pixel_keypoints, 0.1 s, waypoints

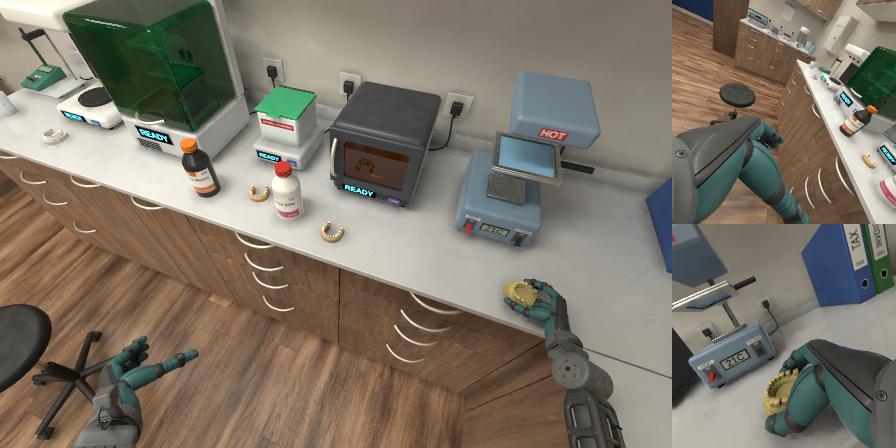R 464 175 775, -45 -28 85, 83 -50 27, 61, tips 15 10 124, 24 82 125, 6 89 125, -10 40 62. L -305 224 546, 33 -23 91, 94 4 -33, 96, tips 15 12 123, 21 -106 124, 4 -106 125, -13 -107 122. Camera 734, 0 -62 -78

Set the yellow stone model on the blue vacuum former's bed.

R751615423684589436702566432t502531495i499484498m500480496r500501496 L258761499
